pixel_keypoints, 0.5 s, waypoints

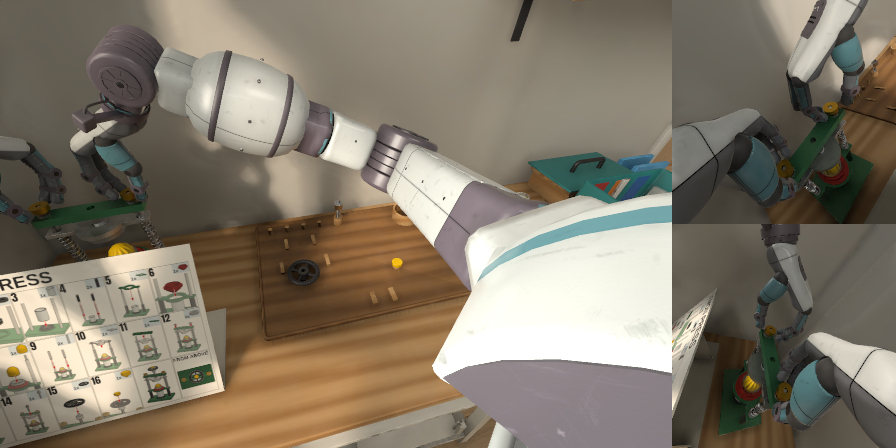R -404 -65 584, 1 74 67, -96 -18 22, 36, tips 21 30 153, 34 86 154, 10 88 155. L -550 -37 553, 0 76 65, -12 65 -75, 36, tips 22 -29 153, 33 -86 154, 8 -86 154. Base. Head -52 42. Camera 637, 0 -75 -66

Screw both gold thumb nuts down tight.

R261361508307441534280454478t501504500i500495500m499493500 L153378501203477518199459487t499494500i501504500m501505500 B500500500
